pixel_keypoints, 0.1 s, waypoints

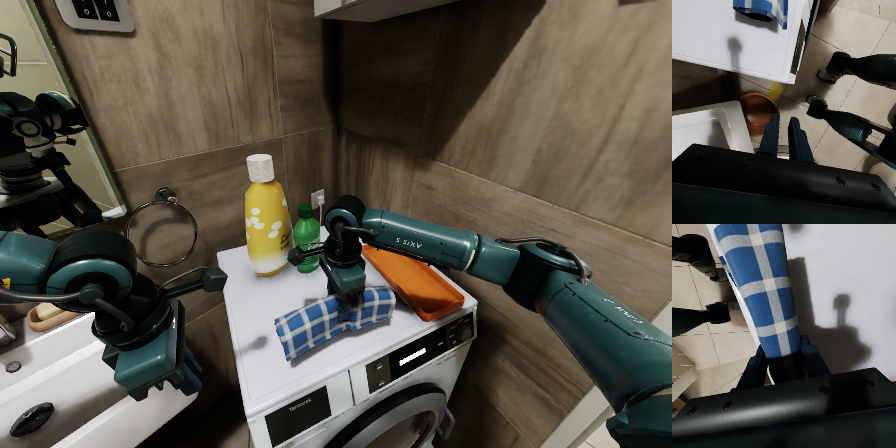R 3 169 551, -6 87 49, -40 -47 79, 43. L -202 213 368, 12 82 56, 43 47 -77, 14. Base. Camera 1371, 0 -86 -51

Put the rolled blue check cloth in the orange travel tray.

R521531524519611542514581533 L310650501355744500355711500 B500500500
